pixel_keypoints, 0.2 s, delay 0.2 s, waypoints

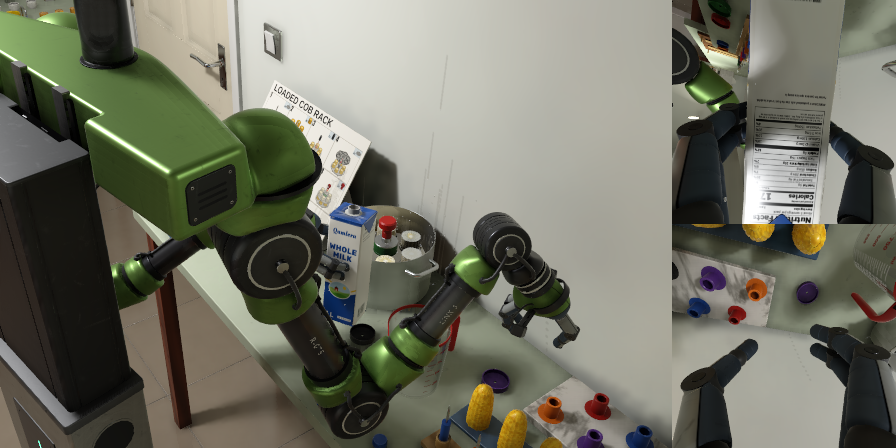R 348 186 1215, 16 61 77, -83 -34 44, 58, tips 0 -38 146, 12 36 147, -12 37 146. L 24 69 1322, 81 56 -20, 46 -39 79, 62, tips 0 43 145, 12 -36 146, -12 -36 146. Base. Camera 1902, 3 -82 -57

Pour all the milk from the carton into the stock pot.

R703604501721674500677645501t500500500i500500500m500501500 L451573480509621465486648477t500486499i500510499m500511498 B500500500
